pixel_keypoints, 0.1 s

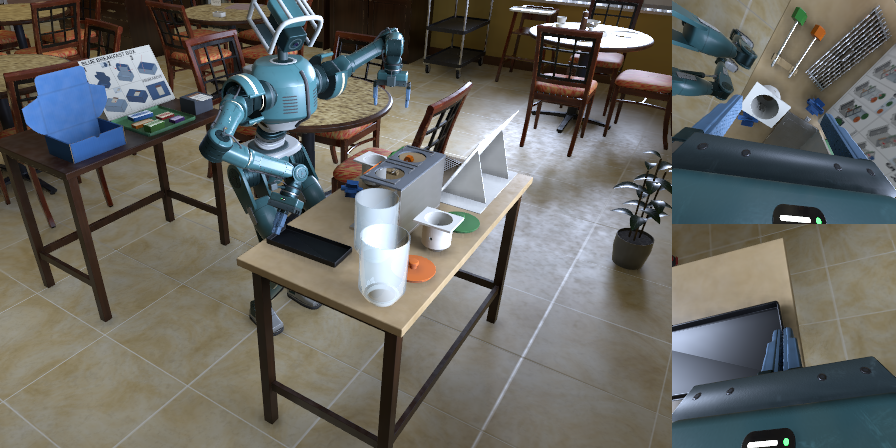R -202 22 1887, -33 94 -5, -85 -28 45, 3. L 213 -467 2159, 0 86 51, 97 12 -19, 110. Base. Camera 1009, 1 -86 -51

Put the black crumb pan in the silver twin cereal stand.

R452458500441508501438507499 B500500500
